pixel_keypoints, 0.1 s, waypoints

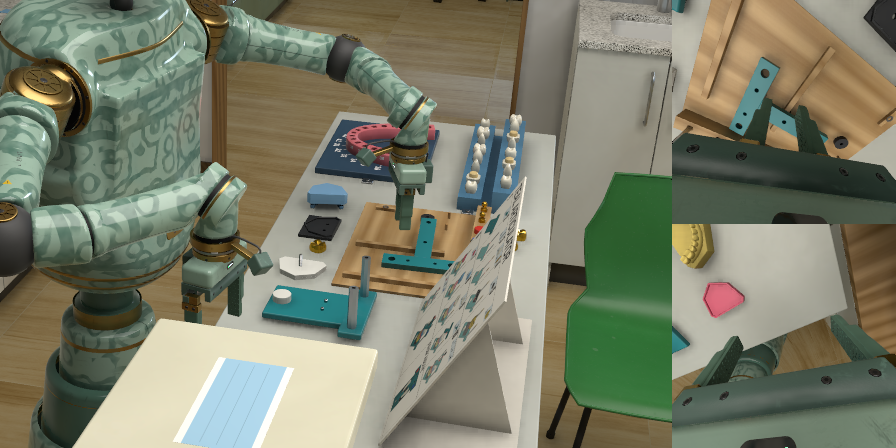R -176 148 1630, -4 90 44, -40 39 -83, 110. L 124 -10 2067, -5 90 44, -13 -44 89, 30. Base. Camera 974, 4 -90 -44

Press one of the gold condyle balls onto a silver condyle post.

R379541500 L636369555623447552637461555 B500500500
